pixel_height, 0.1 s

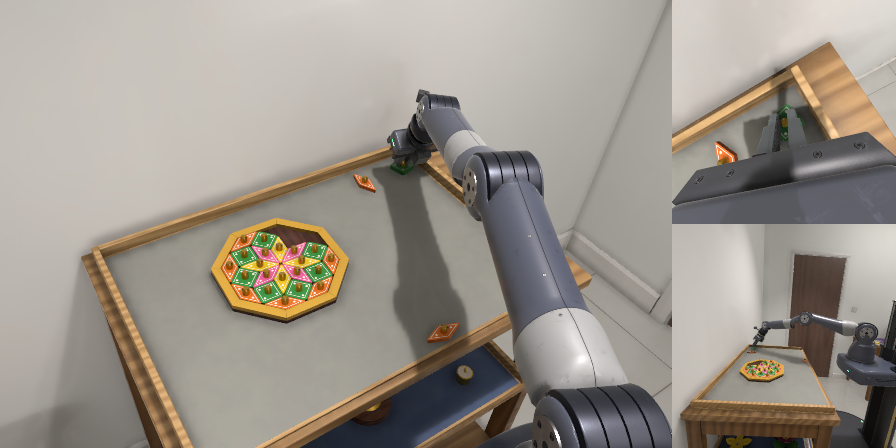R 184 798 1103, -16 85 50, 95 0 32, 12. Base. Camera 831, 3 67 74, 100 -4 0

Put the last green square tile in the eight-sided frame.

R402157035500500500496 B500500500
